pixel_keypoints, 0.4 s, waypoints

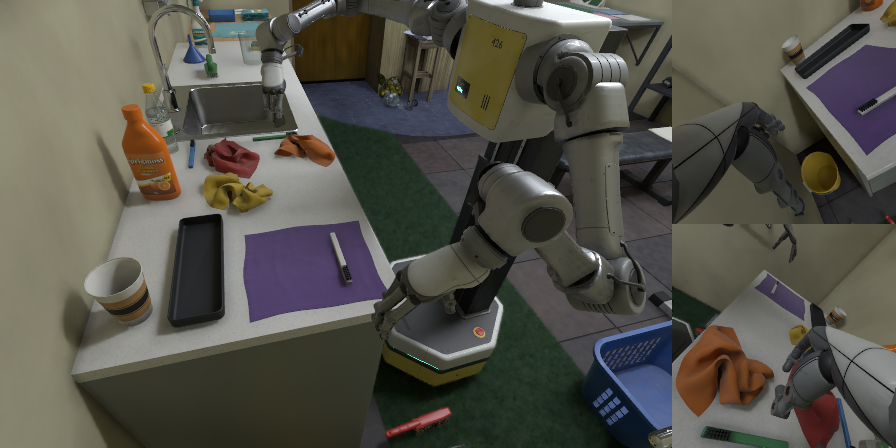R -181 -349 1103, -3 76 65, 6 65 -76, 12, tips 16 30 122, 18 71 124, 7 47 80, -11 44 71. L 128 141 562, -3 75 66, 97 -15 21, 104, tips 9 10 133, 25 -112 135, 6 -113 135, -11 -113 131. Base. Camera 1505, 3 -75 -66

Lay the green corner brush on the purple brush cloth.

R437291566440343558440347566t500500500i500500500m500500499r500500499 L593553500
